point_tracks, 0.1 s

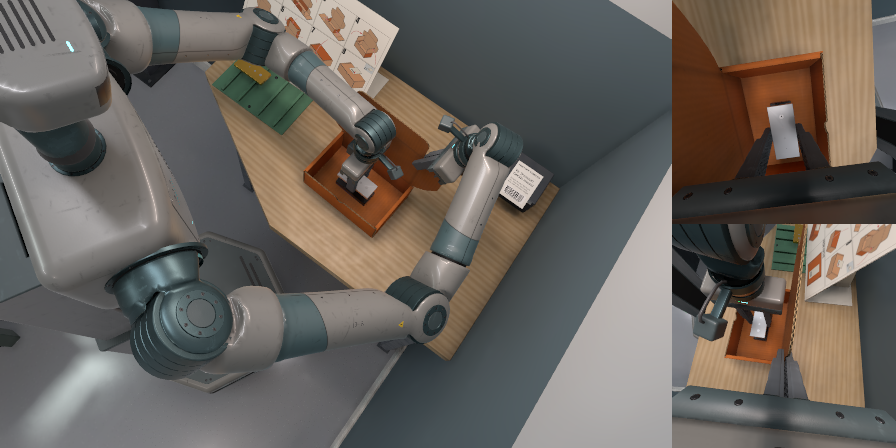R 197 -142 1152, -40 1 92, 64 -72 28, 2. L 56 -113 1263, -9 30 95, -64 72 -28, 43. Base. Camera 2099, 8 -29 -95
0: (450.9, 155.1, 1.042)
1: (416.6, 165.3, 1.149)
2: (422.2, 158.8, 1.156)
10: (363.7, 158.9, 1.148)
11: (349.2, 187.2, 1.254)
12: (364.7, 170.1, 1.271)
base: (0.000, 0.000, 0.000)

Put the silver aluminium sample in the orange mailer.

0: (450.9, 154.9, 1.042)
1: (416.8, 164.8, 1.149)
2: (421.9, 158.9, 1.155)
10: (360.8, 164.6, 1.182)
11: (348.4, 190.4, 1.289)
12: (361.2, 176.3, 1.304)
